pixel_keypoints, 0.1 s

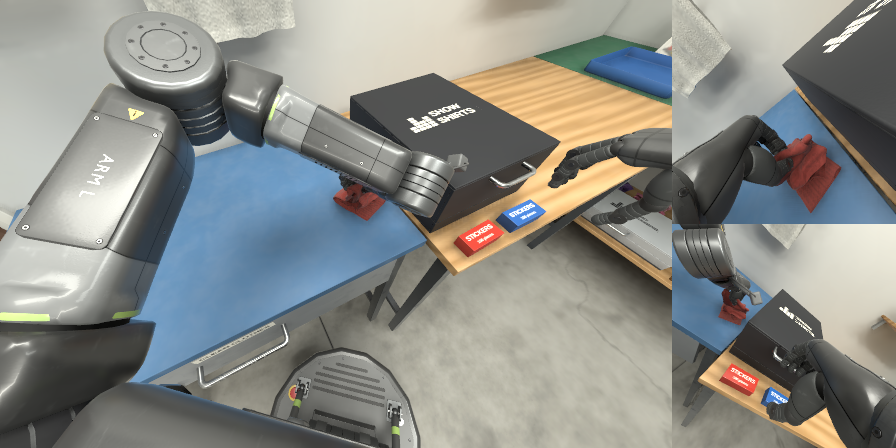R 363 -39 332, -5 44 89, -45 -81 38, 57, tips 15 11 124, 21 83 125, 4 83 125, -13 83 122, -28 85 109. L 63 -87 518, -10 32 94, 40 88 -26, 2, tips 15 -41 123, 17 -60 126, 4 -57 125, -13 -51 122, -27 -53 109. Base. Head 12 46. Camera 604, -3 -58 -82

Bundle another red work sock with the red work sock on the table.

R859362501765491501721431500t500500500i500500500m500500500r500500500l500500500 L541397506529451503526443501t504471485i503522491m501509496r500501500l500500500 B500500500
